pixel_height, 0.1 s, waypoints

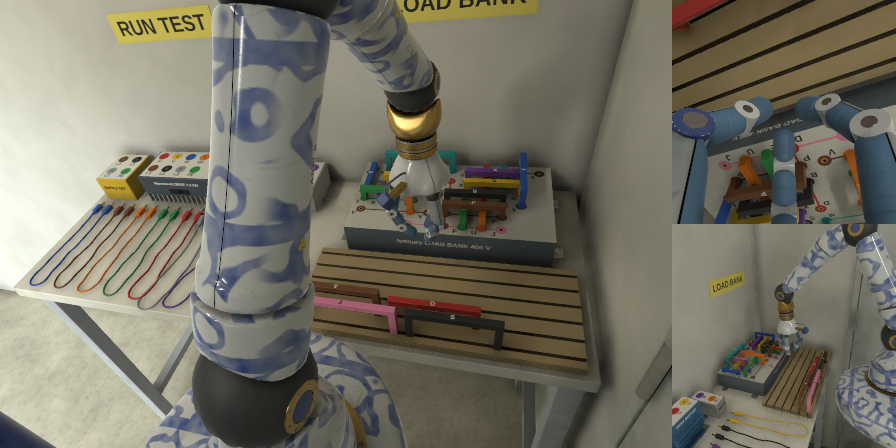R 58 530 543, 1 100 -9, -37 9 92, 21, tips 0 -19 147, 16 9 146, -16 9 146. Base. Camera 645, -12 67 73, 99 17 0

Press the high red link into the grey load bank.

R432274097494559497501t500500500i501500500m500501500 B500500500
